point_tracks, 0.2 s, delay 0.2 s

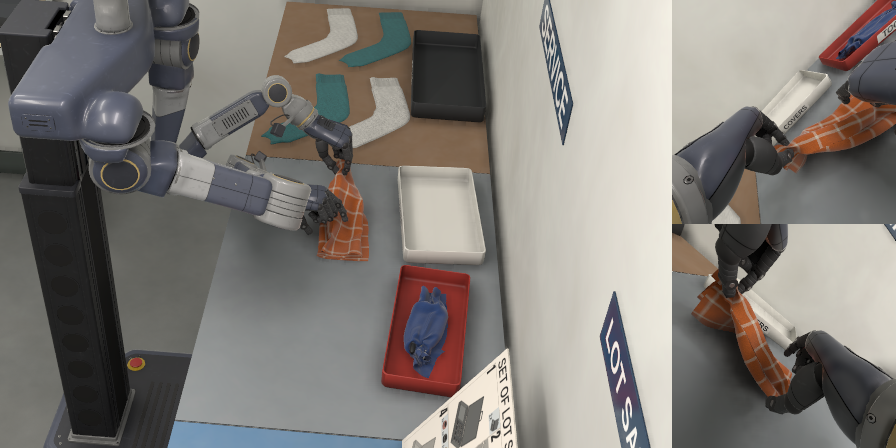R -22 -2 2098, 40 73 56, 92 -32 -24, 48, tips 15 3 124, 15 90 126, 6 43 74, -10 40 66, -21 39 59. L 10 -125 2171, 20 78 60, -94 -2 34, 0, tips 16 -40 123, 16 -56 124, 7 -45 63, -10 -43 56, -22 -42 51. Base. Camera 2175, 4 -77 -63
0: (302.7, 181.8, 2.030)
1: (311.3, 227.0, 2.106)
2: (339.1, 217.1, 2.090)
3: (0.015, 0.003, 0.124)
4: (0.015, 0.090, 0.126)
5: (0.006, 0.043, 0.074)
6: (-0.010, 0.040, 0.066)
7: (-0.021, 0.039, 0.059)
10: (329.1, 125.6, 2.099)
11: (335.4, 169.1, 2.174)
12: (343.6, 169.1, 2.168)
13: (0.016, -0.040, 0.123)
14: (0.016, -0.056, 0.124)
15: (0.007, -0.045, 0.063)
16: (-0.010, -0.043, 0.056)
17: (-0.022, -0.042, 0.051)
base: (0.000, 0.000, 0.000)

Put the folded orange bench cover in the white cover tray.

0: (304.7, 184.9, 2.050)
1: (316.6, 229.0, 2.124)
2: (342.1, 219.5, 2.105)
3: (0.015, 0.009, 0.124)
4: (0.015, 0.087, 0.126)
5: (0.006, 0.044, 0.073)
6: (-0.010, 0.040, 0.065)
10: (329.2, 125.6, 2.100)
11: (335.4, 169.1, 2.175)
12: (343.6, 169.1, 2.168)
13: (0.016, -0.053, 0.118)
14: (0.018, -0.043, 0.119)
15: (0.007, -0.044, 0.063)
16: (-0.011, -0.043, 0.056)
